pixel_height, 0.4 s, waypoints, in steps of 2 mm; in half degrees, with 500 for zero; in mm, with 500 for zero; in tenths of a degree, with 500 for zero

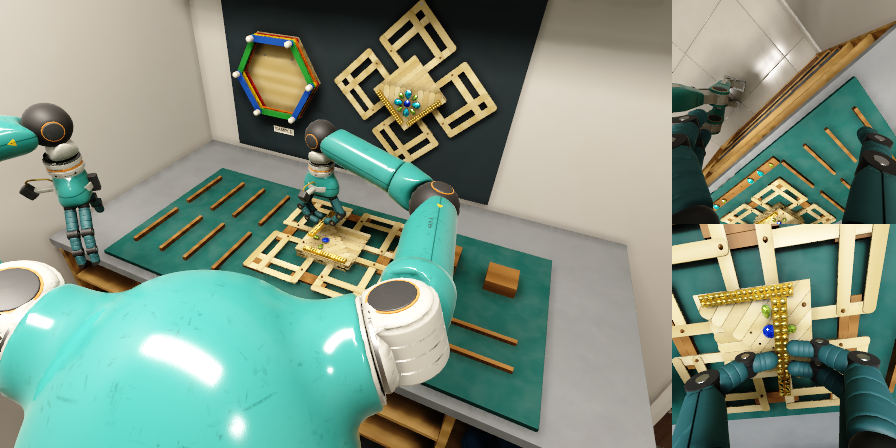R -23 623 832, 1 100 -1, -87 1 50, 8, tips 0 -14 129, 12 11 131, -12 11 130. L -477 526 650, -1 100 1, -31 -1 95, 126, tips 0 88 138, 12 -86 139, -12 -87 139. Base. Camera 1507, 1 60 80, 100 -2 0

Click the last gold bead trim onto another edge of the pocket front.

R310225428500491501492t500504498i500497498m500497498 L094233490500500500500t500500500i500500500m500500500 B500500500
